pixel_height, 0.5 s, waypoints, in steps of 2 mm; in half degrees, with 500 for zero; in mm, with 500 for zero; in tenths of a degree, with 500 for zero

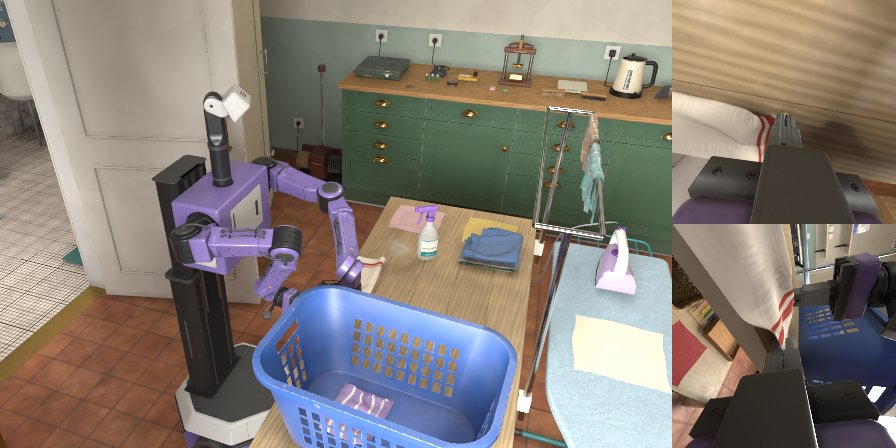R -75 1227 1392, 80 15 -58, 13 -99 -9, 6. L 39 1216 1369, 2 100 3, -33 3 -94, 2. Base. Camera 2032, 0 53 85, 100 1 0

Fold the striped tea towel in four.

R315305424475492519499 L350308427494500502503 B500500500
